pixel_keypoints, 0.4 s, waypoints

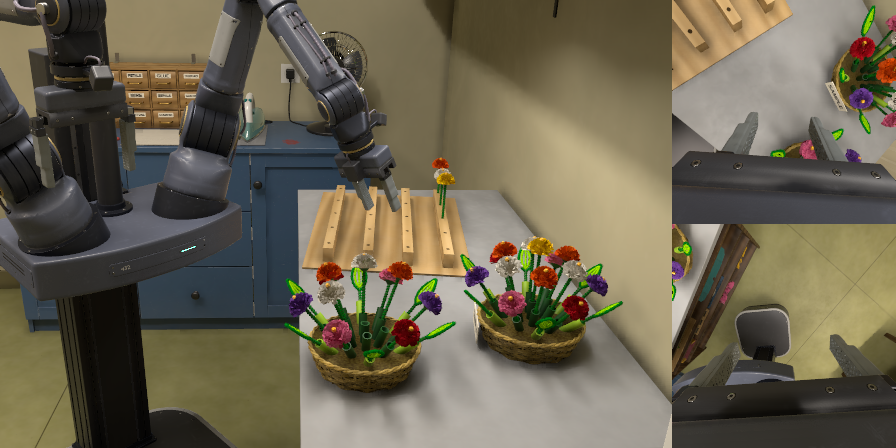R -352 -78 986, -2 92 38, -73 25 -64, 110. L 90 -40 1371, 36 83 42, 70 6 -72, 62. Base. Camera 1512, 2 -93 -38

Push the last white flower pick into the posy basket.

R245293500 L554362586584436589557431586 B500500500
